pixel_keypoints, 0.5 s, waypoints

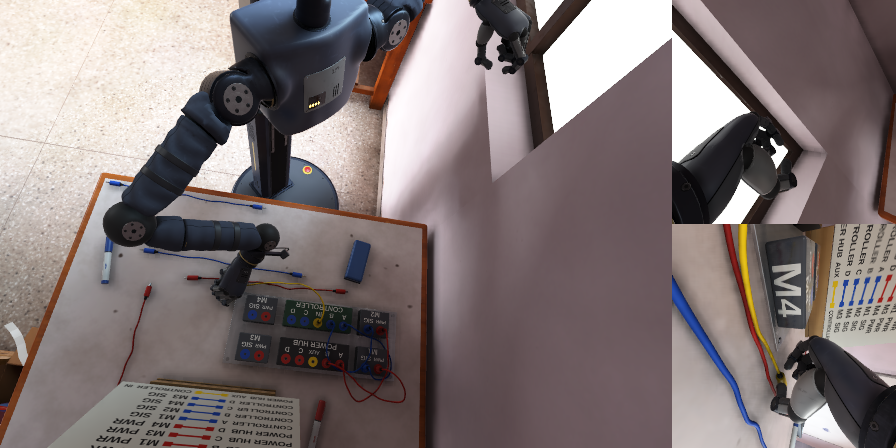R -332 178 1001, -82 21 53, 1 94 -35, 12, tips 18 28 106, 17 66 108, 6 44 74, -10 40 66, -22 39 59. L 328 -308 722, 17 69 71, -62 -49 62, 12, tips 17 -28 106, 17 -66 108, 6 -43 74, -10 -40 66, -21 -39 60. Base. Camera 1044, 16 -35 -92

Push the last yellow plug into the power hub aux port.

R411584506383582507382603504t500500500i500500500m500500500r500500499l500500500 L668175500651270503667276497t500500500i500500500m500500500r500500500l500500501 B500500500
